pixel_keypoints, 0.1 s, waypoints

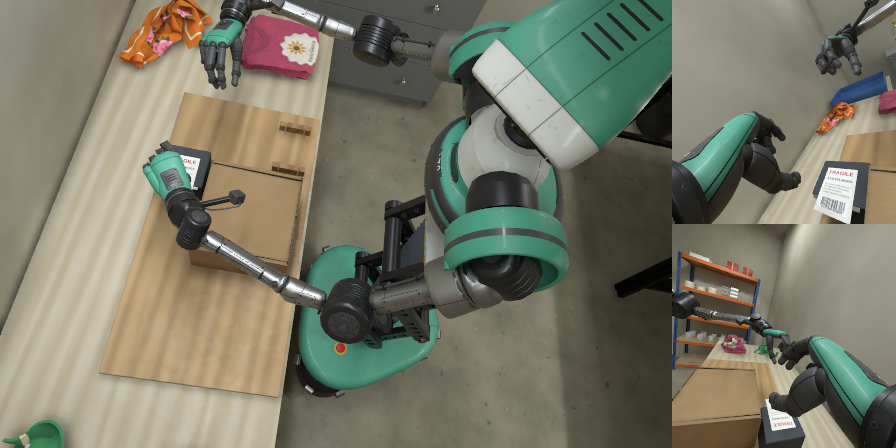R -245 -322 1158, -3 94 34, -37 31 -87, 45, tips 15 17 124, 24 77 126, 6 77 125, -10 40 66, -21 39 59. L -355 -131 1107, -36 -22 91, 31 89 33, 36, tips 15 -12 125, 15 -82 126, 6 -44 75, -10 -40 66, -21 -39 60. Base. Camera 1242, 19 -43 -88

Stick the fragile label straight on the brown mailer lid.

R389215520398296516384299522t499500500i500501500r500500500l500500500 L341428522343437521330397519t500500500m500499500r500500499l500501499 B500500500
